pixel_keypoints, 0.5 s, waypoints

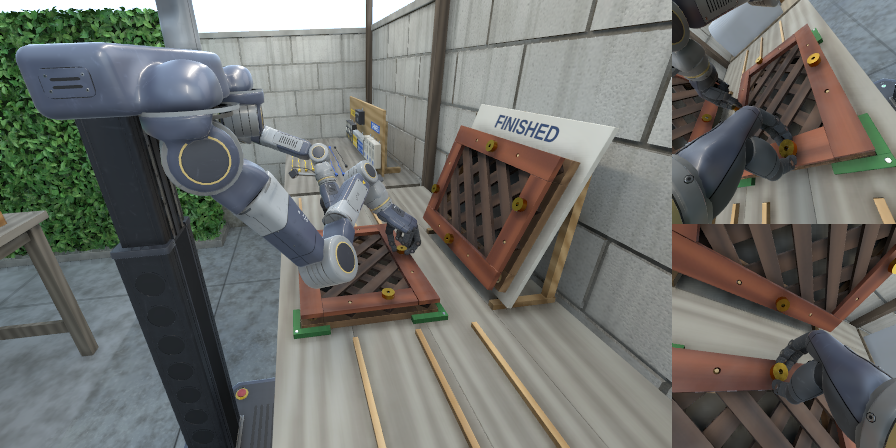R 185 68 915, 4 90 43, 95 10 -29, 21, tips 15 28 124, 23 65 125, 6 63 125, -10 43 56, -22 42 51. L -15 7 1060, 4 90 43, -38 -39 84, 22, tips 16 -28 124, 24 -65 125, 6 -64 125, -10 -43 56, -22 -42 51. Base. Camera 536, -4 -90 -43

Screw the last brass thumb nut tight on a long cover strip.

R566476500560533498569535502t502506498i500497499m500498499r500500500l500500500 L492450499496499494493505506t500486496i498510497m500503499r500500500l501501500 B500500500
